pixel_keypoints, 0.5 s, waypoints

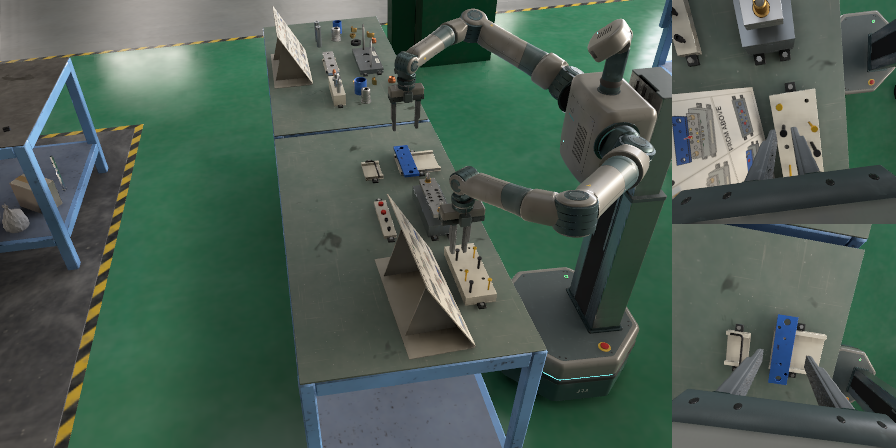R 268 -380 2341, 5 77 63, 99 -13 8, 76. L 383 76 1895, 5 77 63, 99 -12 6, 26. Base. Camera 1360, -5 -77 -63

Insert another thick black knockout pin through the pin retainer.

R568311500556355500580351500 L623490501623533500617535501 B500500500
